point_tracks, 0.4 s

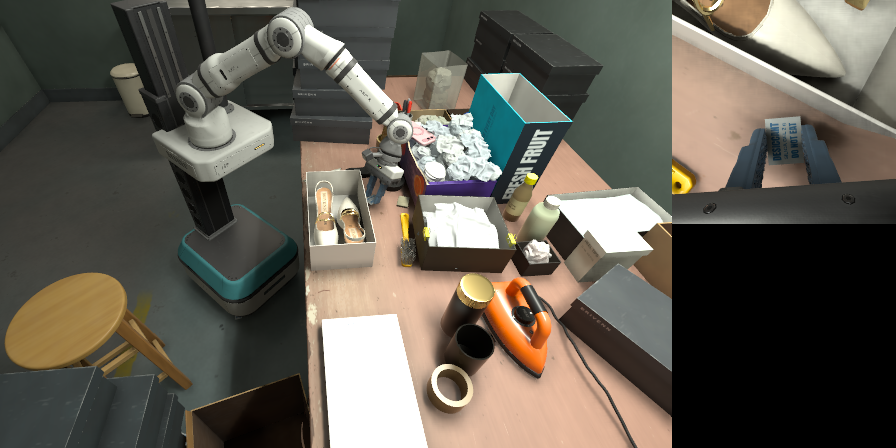R 115 -86 1060, -27 80 54, -61 -58 54, 30. Camera 742, 2 -69 -73
0: (385.6, 161.1, 0.995)
1: (377.4, 199.8, 1.047)
2: (366.7, 191.2, 1.074)

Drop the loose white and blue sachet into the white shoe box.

0: (387.3, 135.1, 0.925)
1: (378.1, 177.1, 0.981)
2: (369.0, 168.4, 1.010)
